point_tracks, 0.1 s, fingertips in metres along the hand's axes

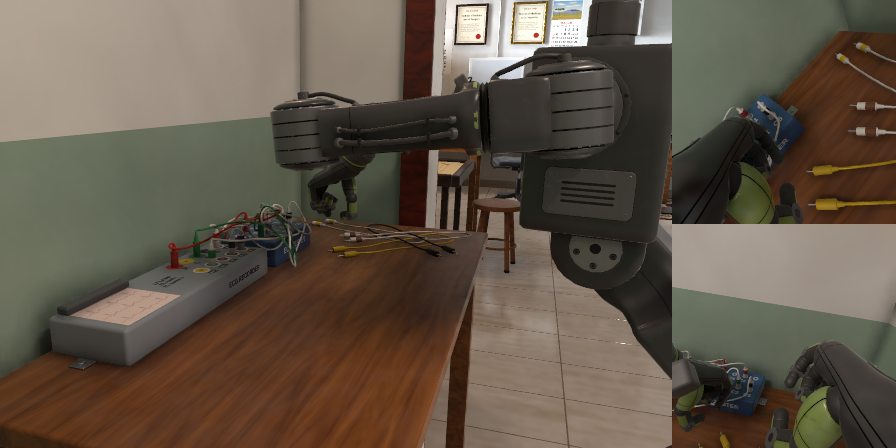R 106 -164 1216, -54 83 -18, -83 -47 30, 13, tips 17 27 106, 18 67 108, 6 44 74, -10 40 66, -22 39 60. L -2 -8 1144, 2 96 27, 79 15 -59, 13, tips 17 -27 106, 17 -67 108, 6 -43 75, -10 -40 66, -21 -39 59. Base. Camera 333, 1 -97 -23
0: (412.9, 103.0, 1.238)
1: (390.9, 150.2, 1.211)
2: (377.9, 143.6, 1.221)
3 thumb: (0.017, 0.027, 0.106)
4 index: (0.018, 0.067, 0.108)
5 middle: (0.006, 0.044, 0.074)
6 ring: (-0.010, 0.040, 0.066)
7 little: (-0.022, 0.039, 0.060)
10: (332.8, 160.3, 1.112)
11: (340.7, 220.3, 1.134)
12: (327.9, 218.0, 1.153)
13 thumb: (0.017, -0.027, 0.106)
14 index: (0.017, -0.067, 0.108)
15 middle: (0.006, -0.043, 0.075)
16 ring: (-0.010, -0.040, 0.066)
17 little: (-0.021, -0.039, 0.059)
base: (0.000, 0.000, 0.000)

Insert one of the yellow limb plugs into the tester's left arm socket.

0: (412.8, 103.0, 1.238)
1: (390.8, 150.2, 1.211)
2: (377.7, 143.6, 1.221)
7 little: (-0.021, 0.039, 0.060)
10: (335.5, 163.2, 1.111)
11: (343.3, 223.1, 1.134)
12: (330.6, 220.8, 1.153)
